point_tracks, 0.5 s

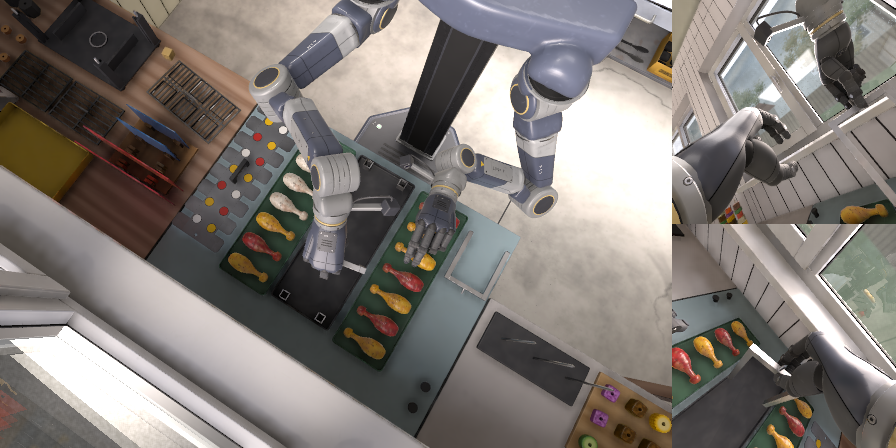R 0 70 873, 4 19 98, -20 96 -18, 6, tips 17 40 124, 21 62 127, 3 60 125, -10 40 66, -22 39 59. L 159 65 875, -35 90 25, 18 -20 96, 36, tips 15 -21 124, 24 -72 125, 6 -72 125, -10 -40 65, -22 -39 59. Base. Camera 1135, 0 -22 -98
0: (331.8, 249.3, 0.755)
1: (336.0, 250.7, 0.875)
2: (333.6, 262.8, 0.871)
3: (0.017, 0.040, 0.124)
4: (0.021, 0.062, 0.127)
5: (0.003, 0.060, 0.125)
6: (-0.010, 0.040, 0.066)
7: (-0.022, 0.039, 0.059)
10: (434.8, 201.5, 0.845)
11: (411.5, 250.7, 0.902)
12: (411.3, 258.0, 0.848)
13: (0.015, -0.021, 0.124)
14: (0.024, -0.072, 0.125)
15: (0.006, -0.072, 0.125)
16: (-0.010, -0.040, 0.065)
17: (-0.022, -0.039, 0.059)
base: (0.000, 0.000, 0.000)

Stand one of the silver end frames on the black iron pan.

0: (332.0, 249.3, 0.755)
1: (336.0, 252.1, 0.874)
2: (334.0, 261.5, 0.871)
3: (0.018, 0.066, 0.112)
4: (0.020, 0.050, 0.124)
5: (0.004, 0.048, 0.120)
7: (-0.021, 0.039, 0.059)
10: (450.5, 207.7, 0.830)
11: (424.1, 253.1, 0.900)
12: (423.1, 263.0, 0.847)
16: (-0.010, -0.040, 0.066)
17: (-0.021, -0.039, 0.059)
